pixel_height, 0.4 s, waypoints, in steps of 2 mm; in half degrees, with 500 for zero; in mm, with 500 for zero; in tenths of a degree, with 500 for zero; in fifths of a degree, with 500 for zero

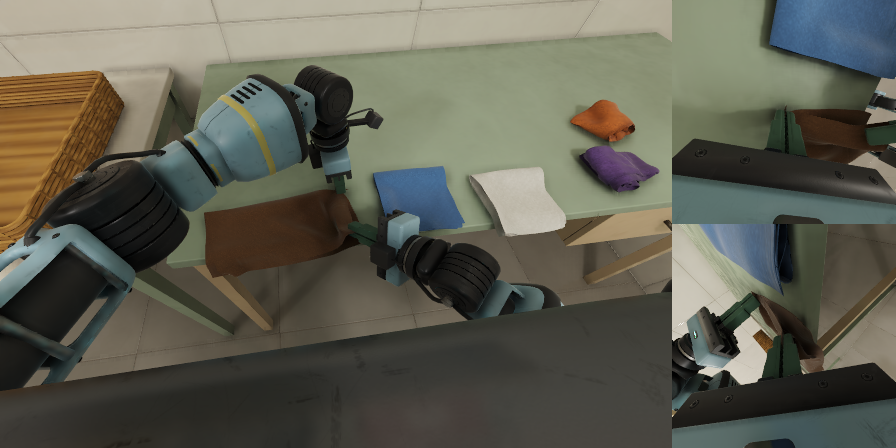R 37 446 265, -65 44 62, 5 84 -54, 2. L 9 460 382, 14 99 -5, 15 -7 -99, 2. Base. Head -8 58. Camera 1280, 0 85 53, 100 0 0

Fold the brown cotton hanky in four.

R355231419499498501522 L339186410500500500498 E500500
